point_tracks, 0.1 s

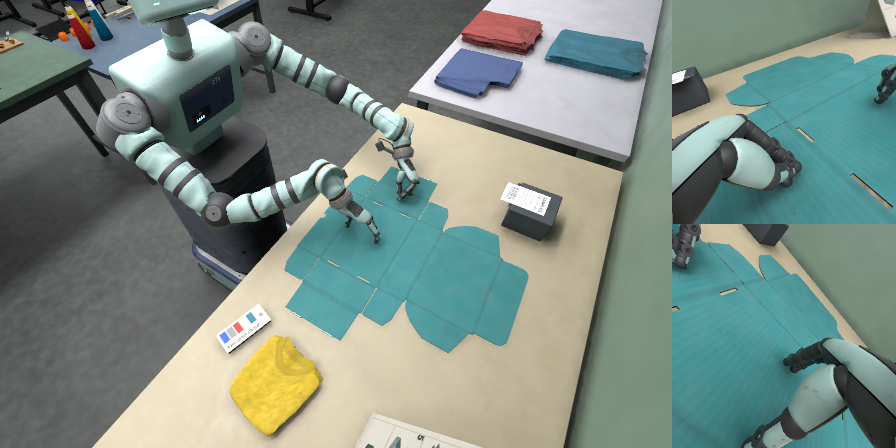R 73 21 973, 8 63 77, 83 39 -40, 81, tips 12 -9 104, 18 88 105, 4 91 106. L 195 -82 1047, -32 84 44, -74 -51 44, 0, tips 12 -41 102, 18 -41 105, 4 -33 99. Base. Camera 1579, -4 -61 -79
0: (360.0, 201.7, 0.881)
1: (345.9, 223.5, 0.993)
2: (376.5, 237.5, 0.954)
3: (0.012, -0.009, 0.104)
4: (0.018, 0.088, 0.105)
5: (0.004, 0.091, 0.106)
10: (415.5, 159.9, 0.994)
11: (396.2, 194.5, 1.051)
12: (401.5, 197.6, 1.042)
13: (0.012, -0.041, 0.102)
14: (0.018, -0.041, 0.105)
15: (0.004, -0.033, 0.099)
base: (0.000, 0.000, 0.000)

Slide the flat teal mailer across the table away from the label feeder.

0: (349.8, 196.4, 0.898)
1: (337.1, 218.4, 1.011)
2: (366.8, 232.0, 0.971)
3: (0.014, -0.006, 0.105)
4: (0.018, 0.089, 0.105)
5: (0.004, 0.090, 0.105)
10: (405.8, 155.8, 1.010)
11: (387.1, 190.1, 1.067)
12: (392.3, 193.1, 1.058)
13: (0.016, -0.062, 0.090)
14: (0.016, -0.023, 0.096)
15: (0.004, -0.033, 0.100)
